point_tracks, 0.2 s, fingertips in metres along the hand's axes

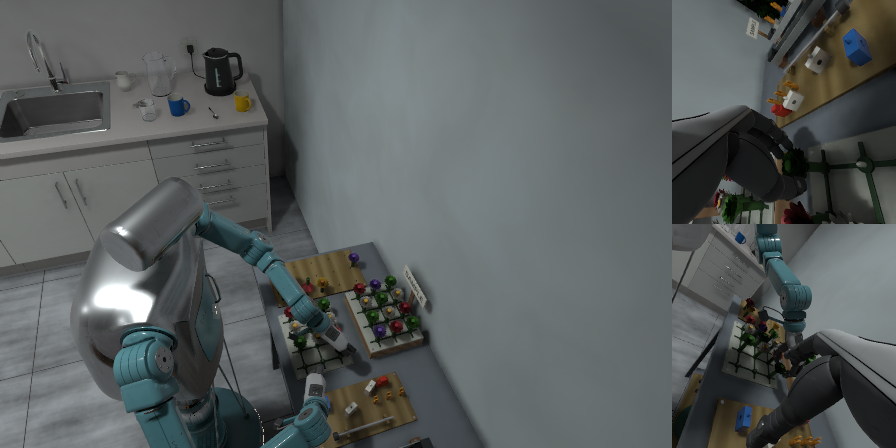R -63 473 1269, -4 51 86, 12 -85 51, 96, tips 15 -12 123, 21 106 124, 4 106 125. L 16 410 1514, 18 47 87, -81 -43 40, 38, tips 15 -19 124, 23 -73 126, 4 -71 125. Base. Camera 1424, 6 -71 -70
0: (312.2, 384.0, 1.166)
1: (309.5, 414.9, 1.240)
2: (315.4, 371.5, 1.298)
3 thumb: (0.015, -0.012, 0.123)
4 index: (0.021, 0.106, 0.124)
5 middle: (0.004, 0.106, 0.125)
10: (333.4, 337.3, 1.410)
11: (332.8, 341.7, 1.525)
12: (347.0, 351.1, 1.502)
13 thumb: (0.015, -0.019, 0.124)
14 index: (0.023, -0.073, 0.126)
15 middle: (0.004, -0.071, 0.125)
base: (0.000, 0.000, 0.000)

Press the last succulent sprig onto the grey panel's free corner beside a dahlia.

0: (312.2, 384.1, 1.166)
1: (309.6, 414.9, 1.240)
2: (315.4, 371.5, 1.298)
10: (333.1, 335.2, 1.407)
11: (331.7, 339.4, 1.523)
12: (347.4, 349.7, 1.498)
13 thumb: (0.015, -0.014, 0.124)
14 index: (0.022, -0.077, 0.126)
15 middle: (0.004, -0.077, 0.125)
